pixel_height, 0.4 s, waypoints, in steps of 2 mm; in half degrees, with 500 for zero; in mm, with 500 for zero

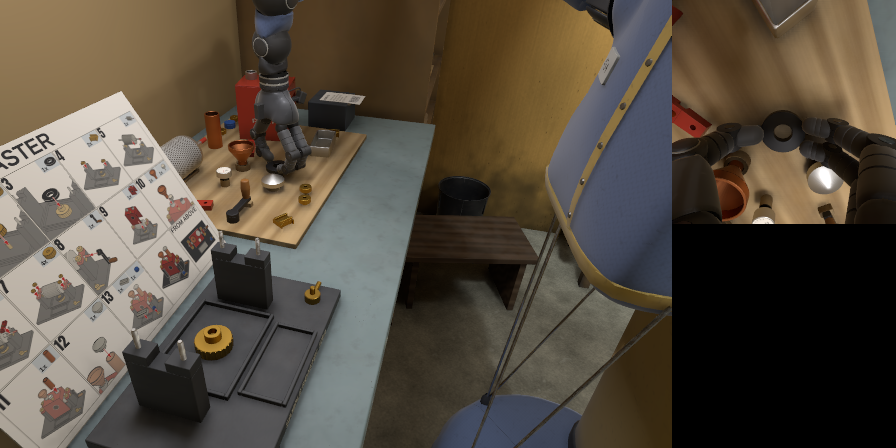R -117 468 956, 1 100 1, 69 0 -72, 43, tips 0 -36 160, 15 30 160, -15 30 160. Camera 1293, 1 55 84, 100 -3 0

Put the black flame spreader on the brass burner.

R277162416500500500485t500506498i500496498m500496498
